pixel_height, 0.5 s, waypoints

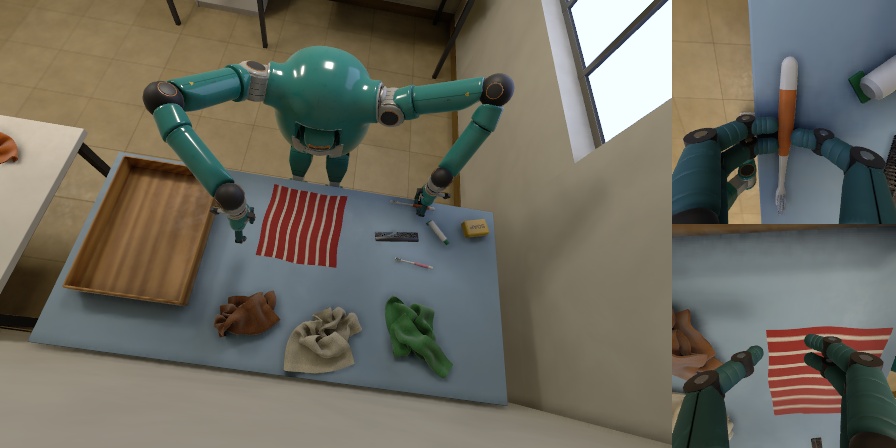R -200 965 364, 0 100 1, 12 -1 99, 45, tips 0 -32 145, 12 30 146, -12 30 146. L 456 1118 546, -1 100 -1, -14 -1 -99, 10, tips 0 15 129, 12 -13 130, -12 -12 130. Base. Camera 1117, 9 92 38, 99 -10 0

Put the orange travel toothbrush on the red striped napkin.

R245228152500500500499t500500500i500500500m500500500 L418204013500500500495t500498499i500503499m500501500
